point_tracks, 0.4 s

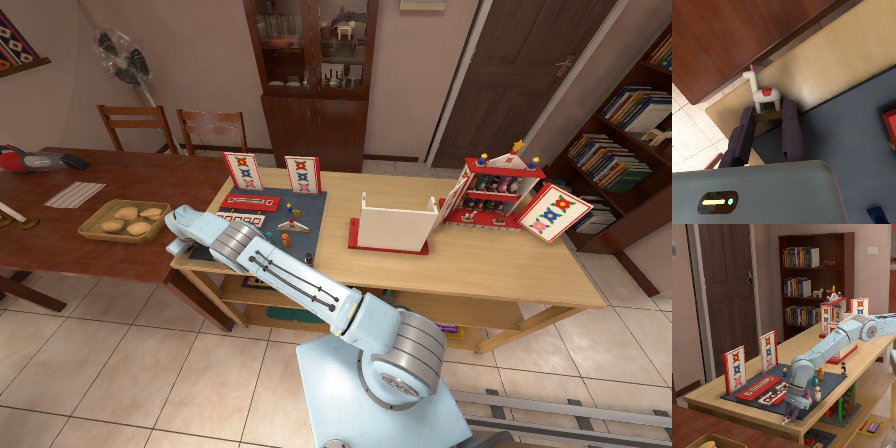R -549 76 856, -39 44 81, 43 -69 59, 31. Base. Head -19 49. Camera 711, 0 -66 -76
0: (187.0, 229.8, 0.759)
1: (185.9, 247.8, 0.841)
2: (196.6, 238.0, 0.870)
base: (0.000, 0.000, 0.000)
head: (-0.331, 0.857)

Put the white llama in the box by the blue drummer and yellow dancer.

0: (186.0, 228.7, 0.754)
1: (188.4, 243.9, 0.845)
2: (192.7, 240.0, 0.857)
